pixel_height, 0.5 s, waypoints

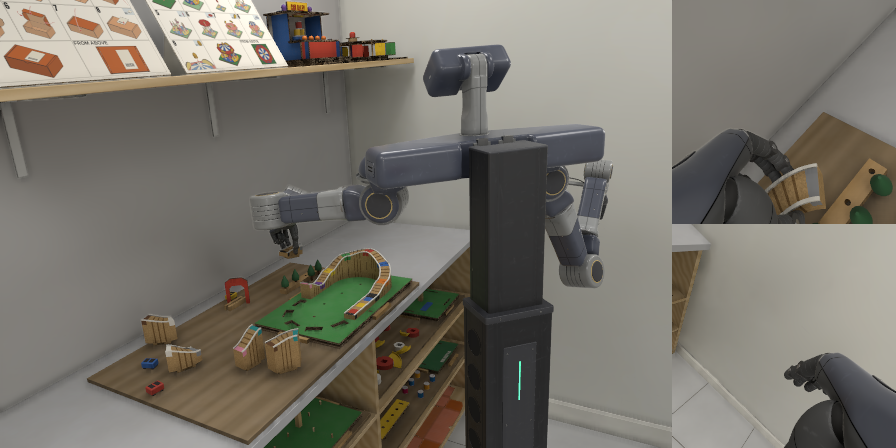R 754 552 1627, 0 100 0, 36 0 93, 96, tips 15 -12 123, 21 106 124, 4 106 125, -13 107 122, -28 104 102. L -200 587 1736, 9 99 8, 63 0 -78, 31, tips 15 -23 124, 24 -69 125, 6 -69 125, -10 -42 56, -22 -41 51. Base. Camera 725, -2 28 96, 100 8 0

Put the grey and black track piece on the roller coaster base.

R586227173 L296254139500567499485t501485497i499509498m500507498r500500500l501501501
